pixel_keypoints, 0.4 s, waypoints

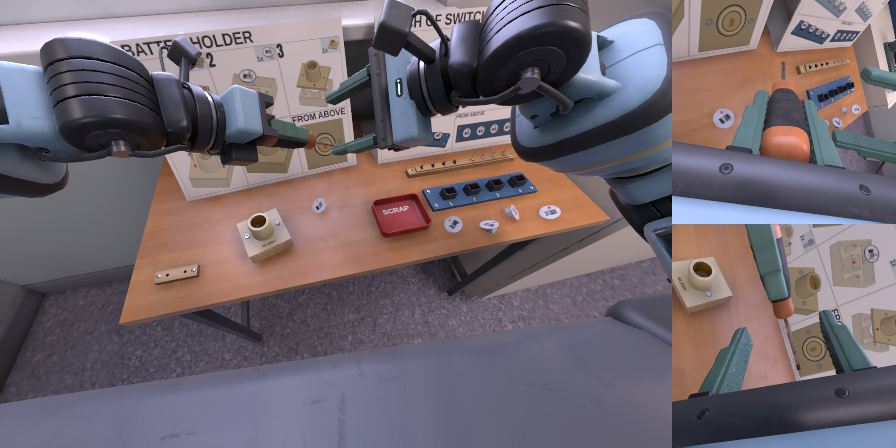R 4 -144 329, -73 2 68, -12 -99 -10, 62. L -68 -136 360, 62 -15 77, 77 -3 -63, 29. Camera 426, 0 -54 -84

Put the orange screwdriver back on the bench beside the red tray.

R574304534500396525493310526 L378349499461368525453372475
